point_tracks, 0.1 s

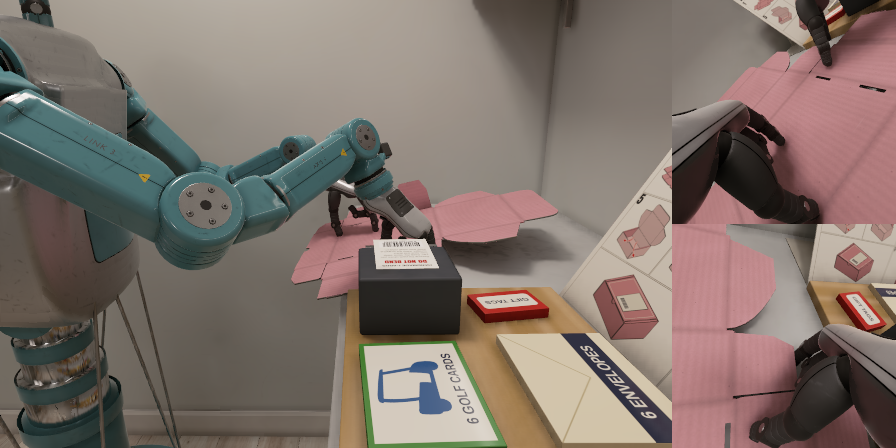R 124 58 742, 7 76 64, 73 40 -55, 47, tips 15 5 125, 15 89 126, 6 44 74. L 45 10 932, 24 95 19, -87 12 48, 49, tips 15 -3 124, 15 -91 125, 6 -43 74. Base. Camera 1118, -4 -96 -28
0: (409.1, 201.9, 0.665)
1: (390.6, 248.1, 0.760)
2: (421.9, 265.1, 0.724)
3: (0.015, 0.005, 0.125)
4: (0.015, 0.089, 0.126)
5: (0.006, 0.044, 0.074)
10: (342.9, 174.2, 0.910)
11: (341.8, 229.2, 0.949)
12: (370.0, 225.5, 0.916)
13: (0.015, -0.003, 0.124)
14: (0.015, -0.091, 0.125)
15: (0.006, -0.043, 0.074)
base: (0.000, 0.000, 0.000)

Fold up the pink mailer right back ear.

0: (408.9, 199.8, 0.680)
1: (391.4, 245.0, 0.776)
2: (421.8, 261.5, 0.739)
10: (344.2, 176.8, 0.912)
11: (342.5, 231.6, 0.950)
12: (370.5, 228.3, 0.918)
15: (0.006, -0.044, 0.074)
